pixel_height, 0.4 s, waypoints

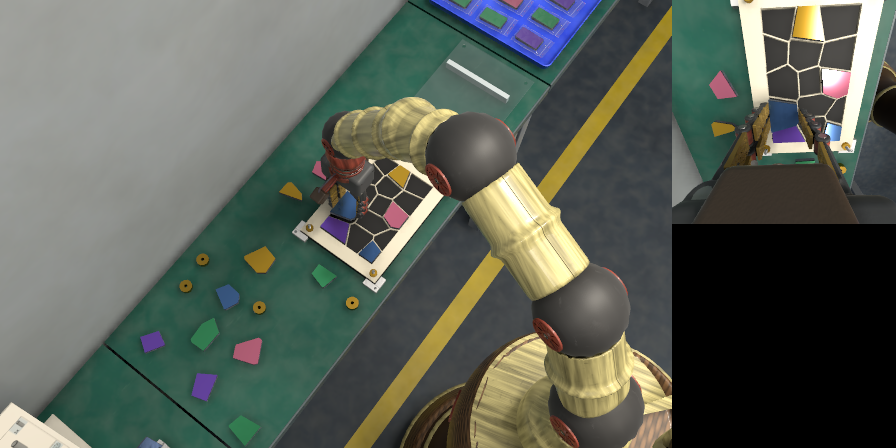R -19 1468 660, 0 100 0, 79 0 -61, 47. Base. Camera 1520, -3 92 39, 100 3 0

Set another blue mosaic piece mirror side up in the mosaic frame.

R348203049500500500497 B500501500
